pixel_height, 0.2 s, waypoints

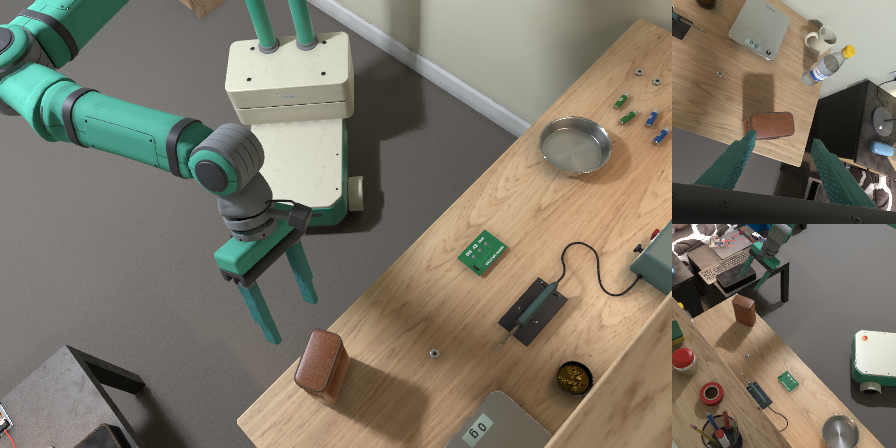R -168 780 239, 14 87 -48, -54 -34 -77, 80. Camera 1064, -11 89 44, 99 13 0

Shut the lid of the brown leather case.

done
